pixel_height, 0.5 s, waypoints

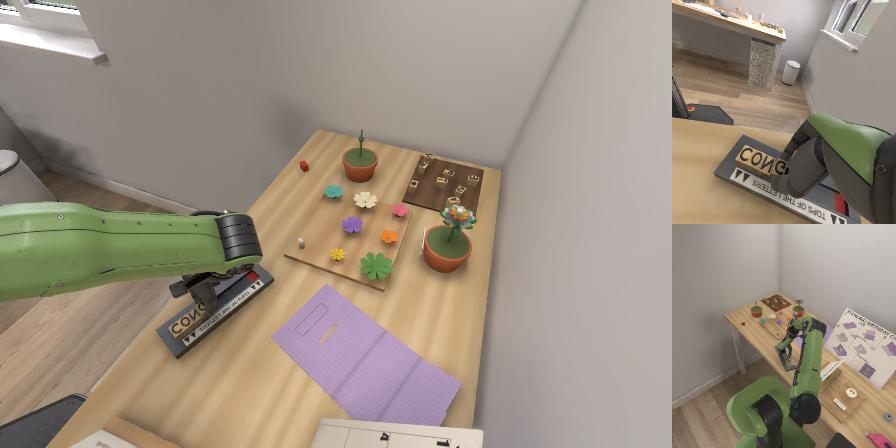R -249 532 286, -10 96 -25, -73 10 68, 12, tips 15 27 124, 16 64 125, 7 44 65, -10 42 58. Base. Camera 565, 0 74 67, 100 1 0

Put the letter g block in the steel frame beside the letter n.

R203305030503500500499t500500500i500501500m500500500r500498501 B500500500
